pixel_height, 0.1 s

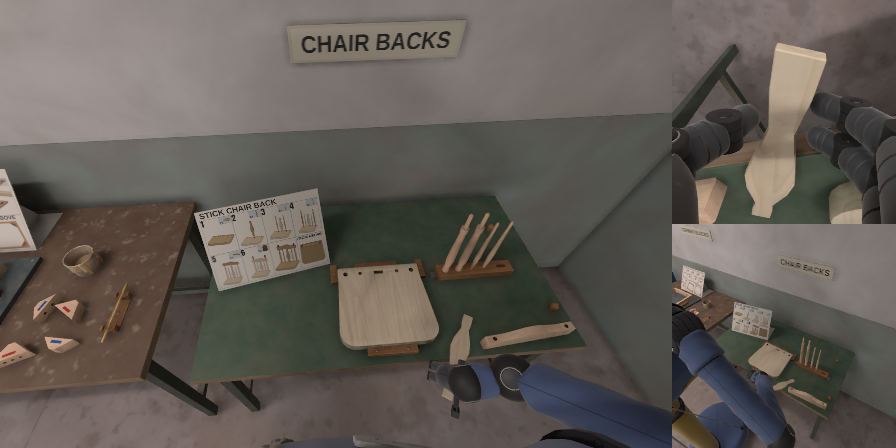R 341 989 253, 21 94 28, -92 10 37, 40, tips 0 -32 177, 15 30 178, -15 31 178. Base. Camera 998, 0 75 66, 100 1 0

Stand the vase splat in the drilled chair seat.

R451377009496502502499t500500500i500500500m500500500 B500500500
